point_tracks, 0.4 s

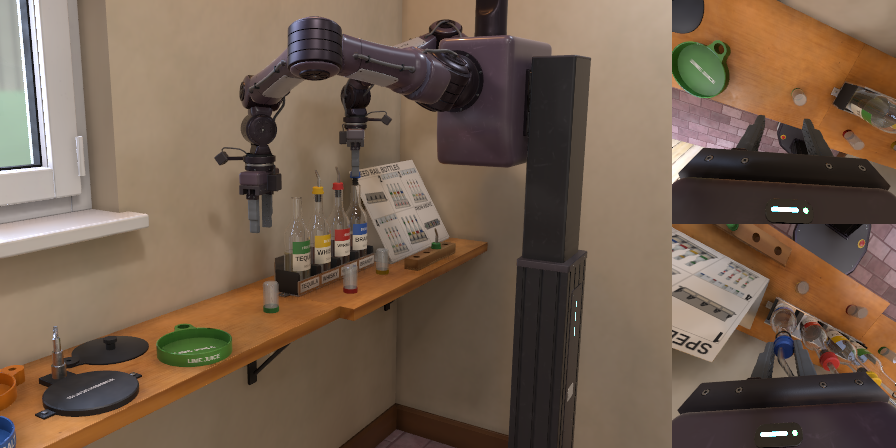R 54 -148 1874, 0 98 19, -3 19 -98, 27. L -165 1 1463, 0 98 20, 31 -19 93, 54. Base. Camera 496, 0 -98 -19
0: (354.5, 127.4, 1.851)
1: (354.4, 169.5, 1.897)
2: (354.4, 171.4, 1.851)
10: (258.7, 169.1, 1.439)
11: (266.9, 220.4, 1.497)
12: (252.9, 226.8, 1.428)
base: (0.000, 0.000, 0.000)

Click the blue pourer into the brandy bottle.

0: (354.8, 135.2, 1.855)
1: (354.6, 177.6, 1.888)
2: (354.6, 178.5, 1.868)
